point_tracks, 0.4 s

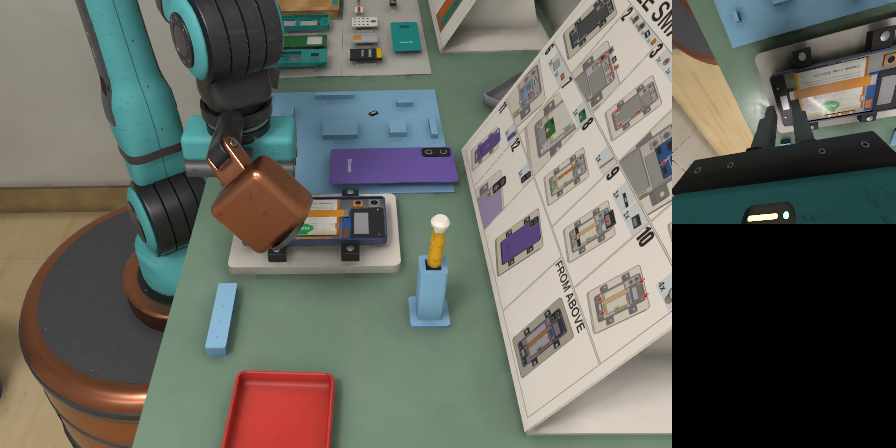R -97 -7 719, 0 75 66, 100 1 -1, 21. Camera 1364, -3 -75 -66
0: (238.1, 125.8, 0.640)
1: (230.3, 216.2, 0.719)
2: (267.0, 216.6, 0.719)

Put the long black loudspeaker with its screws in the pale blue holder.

0: (239.4, 127.4, 0.641)
1: (234.6, 217.5, 0.721)
2: (265.1, 217.8, 0.720)
